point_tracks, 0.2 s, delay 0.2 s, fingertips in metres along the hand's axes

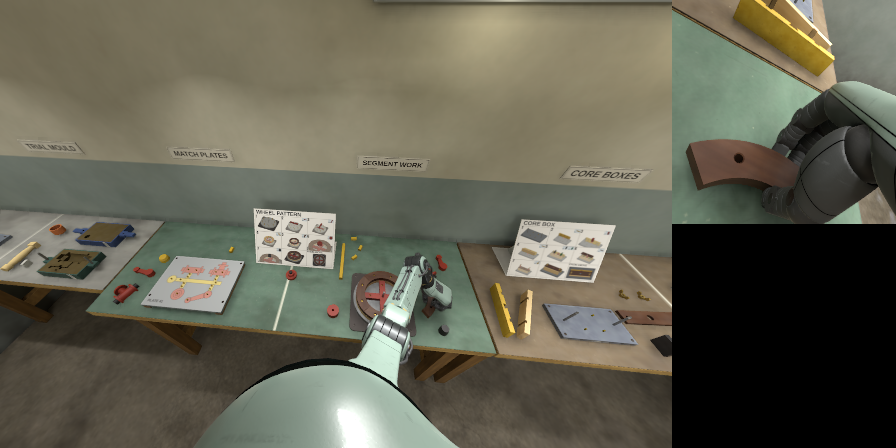R 410 332 957, 0 70 71, 93 26 -26, 30, tips 19 32 149, 30 81 150, 8 81 150, -14 49 73. Base. Head -9 45. Camera 955, 0 -71 -71
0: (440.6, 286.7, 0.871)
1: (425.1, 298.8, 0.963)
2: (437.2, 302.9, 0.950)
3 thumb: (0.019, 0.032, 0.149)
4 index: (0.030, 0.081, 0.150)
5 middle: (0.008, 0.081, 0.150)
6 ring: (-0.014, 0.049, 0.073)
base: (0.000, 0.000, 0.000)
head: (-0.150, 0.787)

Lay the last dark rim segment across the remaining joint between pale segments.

0: (436.0, 279.2, 0.830)
1: (422.1, 293.4, 0.919)
2: (431.0, 295.9, 0.912)
3 thumb: (0.024, 0.073, 0.132)
4 index: (0.028, 0.058, 0.143)
5 middle: (0.007, 0.060, 0.141)
6 ring: (-0.014, 0.050, 0.070)
